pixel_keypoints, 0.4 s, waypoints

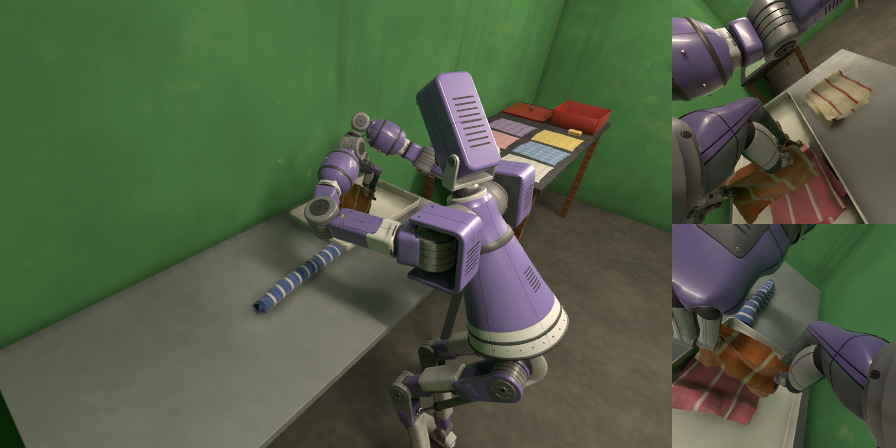R 21 -163 1491, -4 83 56, -67 39 -63, 0, tips 17 37 124, 21 52 126, 2 46 125, -13 47 122. L 123 -113 1425, -5 83 56, -67 39 -63, 4, tips 12 -30 124, 21 -48 125, 2 -50 125, -13 -48 122. Base. Camera 1702, 5 -83 -56

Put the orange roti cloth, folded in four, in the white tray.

R503406508503449506500451506t502530486i499478490m502491494r500500500 L533424509529469509531468505t506464485i497519490m503510495r500500499 B500500500
